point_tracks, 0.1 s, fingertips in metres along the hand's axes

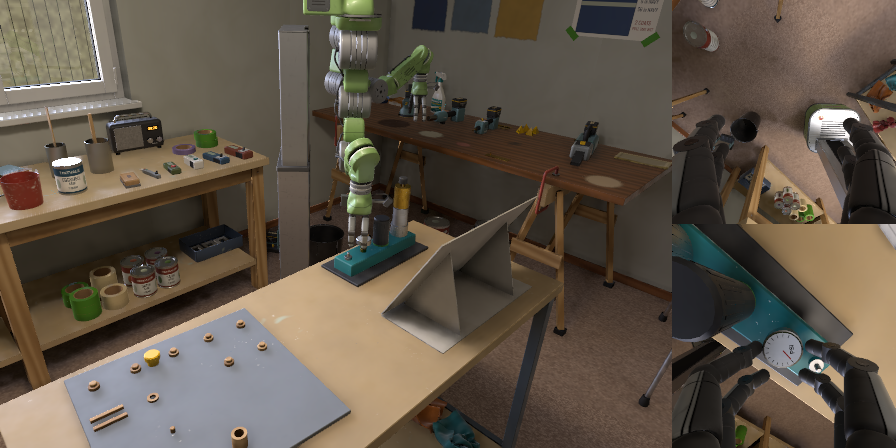R 64 43 1418, -2 90 44, -7 44 -90, 47, tips 18 -31 147, 18 32 147, -18 25 146, -18 -25 146. L 366 -496 2214, -3 90 44, 4 44 -90, 126, tips 18 74 147, 18 -74 147, -18 -74 147, -18 74 147. Base. Camera 751, 2 -90 -44
0: (358.9, 199.7, 1.365)
1: (357.4, 232.4, 1.448)
2: (356.6, 243.1, 1.388)
3 thumb: (0.018, -0.031, 0.147)
4 index: (0.018, 0.032, 0.147)
5 middle: (-0.018, 0.025, 0.146)
6 ring: (-0.018, -0.025, 0.146)
10: (418.3, 86.7, 2.161)
11: (418.7, 117.7, 2.148)
12: (412.8, 110.0, 2.279)
13 thumb: (0.018, 0.074, 0.147)
14 index: (0.018, -0.074, 0.147)
15 middle: (-0.018, -0.074, 0.147)
16 ring: (-0.018, 0.074, 0.147)
base: (0.000, 0.000, 0.000)

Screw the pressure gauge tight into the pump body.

0: (359.3, 200.9, 1.358)
1: (352.6, 233.5, 1.441)
2: (362.3, 244.7, 1.380)
3 thumb: (0.018, -0.034, 0.147)
4 index: (0.018, 0.034, 0.147)
5 middle: (-0.018, 0.033, 0.147)
6 ring: (-0.018, -0.032, 0.147)
10: (418.3, 86.7, 2.161)
11: (418.7, 117.7, 2.148)
12: (412.7, 110.0, 2.279)
